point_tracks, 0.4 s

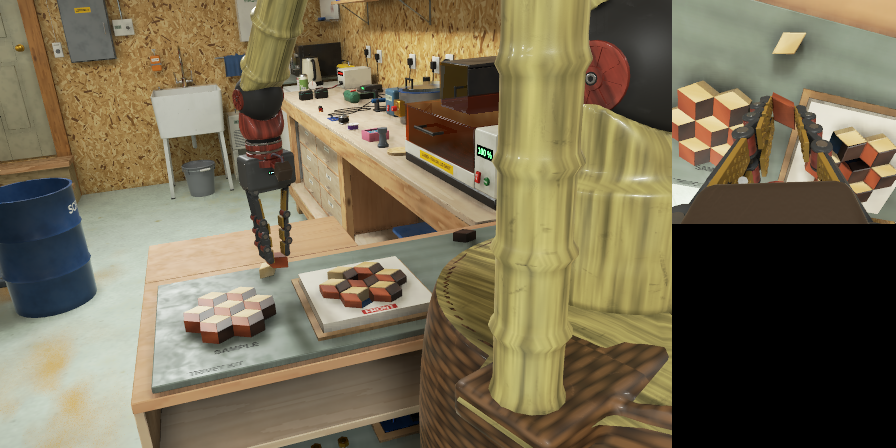R -113 44 1039, 6 93 36, 86 -23 46, 25. Base. Camera 499, -7 -93 -35
0: (267.5, 184.8, 0.996)
1: (263.4, 249.5, 1.029)
2: (285.1, 243.4, 1.050)
base: (0.000, 0.000, 0.000)

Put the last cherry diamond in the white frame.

0: (311.6, 187.1, 0.979)
1: (307.8, 251.8, 1.015)
2: (326.7, 247.7, 1.027)
